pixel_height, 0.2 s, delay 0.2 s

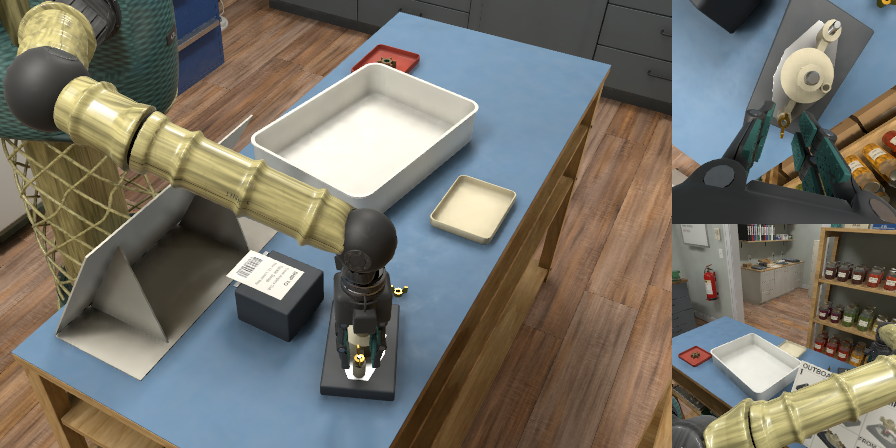R 41 897 716, 0 100 0, 100 0 6, 34. Base. Camera 989, 0 67 75, 100 0 0

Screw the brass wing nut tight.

R359349089500489500500 B500500500
